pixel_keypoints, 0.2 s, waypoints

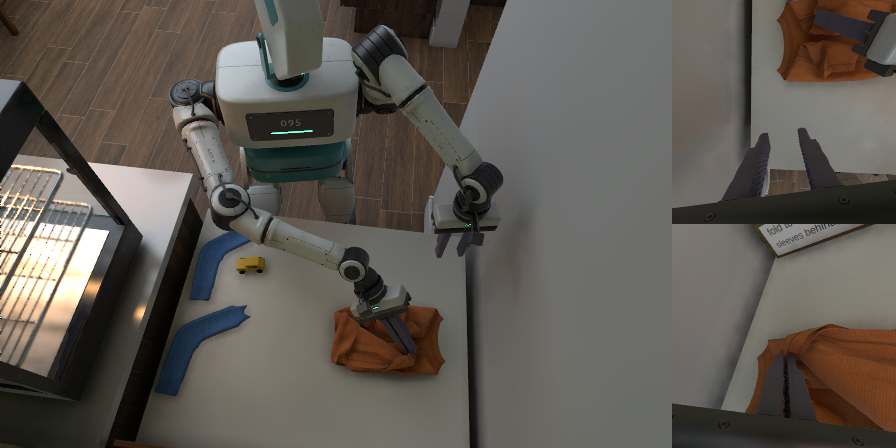R 174 294 1053, 52 80 31, -80 33 50, 3. L 267 62 1043, -1 54 84, -100 5 -5, 40. Base. Camera 1829, 1 -50 -87

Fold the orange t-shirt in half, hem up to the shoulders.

R548627500584679490561687510 L625497500
